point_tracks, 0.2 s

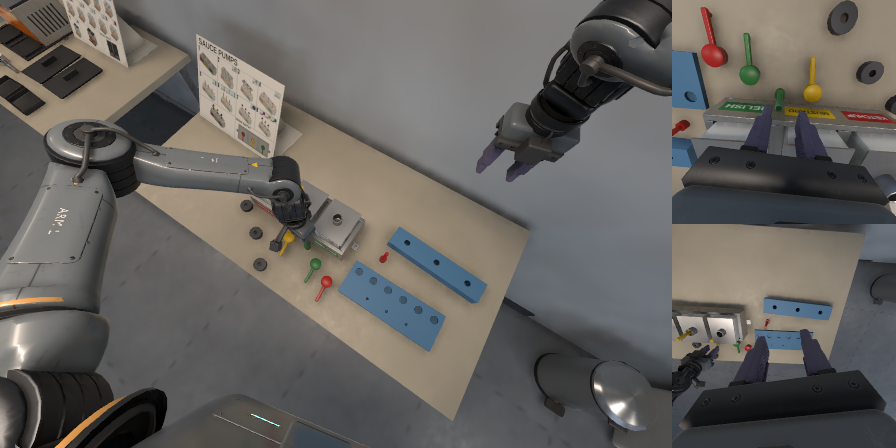R 303 -105 481, 0 36 93, 94 32 -12, 46. L -108 31 781, 0 37 93, -78 -59 23, 34. Base. Head 19 69. Camera 869, 0 -36 -93
0: (545.2, 120.4, 0.369)
1: (478.8, 162.3, 0.485)
2: (514.3, 172.4, 0.477)
10: (294.0, 218.1, 0.670)
11: (293.0, 228.0, 0.787)
12: (306.3, 238.6, 0.775)
base: (0.000, 0.000, 0.000)
head: (0.330, 1.198)

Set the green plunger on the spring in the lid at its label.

0: (545.1, 120.4, 0.369)
1: (478.6, 162.2, 0.485)
2: (514.0, 172.3, 0.477)
10: (297.4, 221.4, 0.683)
11: (295.7, 231.1, 0.800)
12: (309.8, 240.3, 0.789)
head: (0.329, 1.195)
